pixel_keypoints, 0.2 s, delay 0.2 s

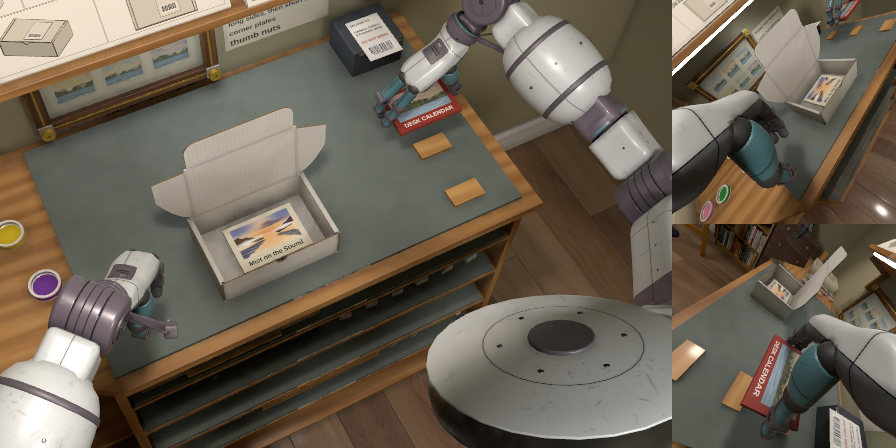R 161 -232 1686, -7 43 90, -89 38 -25, 119, tips 21 -20 150, 30 134 152, 6 133 154. L -295 133 1370, -3 52 85, -4 85 -52, 50, tips 21 -23 153, 30 -93 154, 6 -93 155. Base. Camera 2261, 3 -52 -85

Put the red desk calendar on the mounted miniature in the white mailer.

R591263501611302500551337501t500516505i500489504m500496501 L299570501308653502315597500t500500500i500500500m500501500 B500500500
